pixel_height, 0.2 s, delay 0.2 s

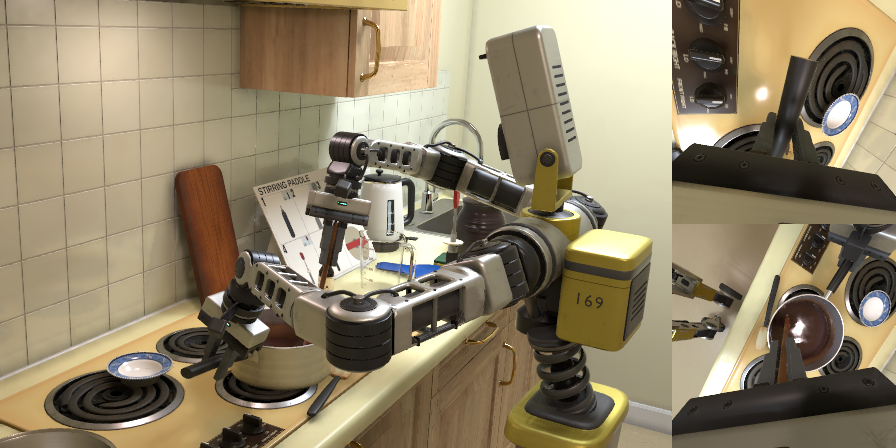R 3 430 1408, -15 97 -21, -96 -19 -20, 9. L -186 581 1246, -37 91 19, -77 -41 48, 23. Base. Camera 673, 1 25 97, 100 -4 0

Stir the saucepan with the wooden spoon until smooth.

R333251260500500490491 L213366092500499500494 B500500500
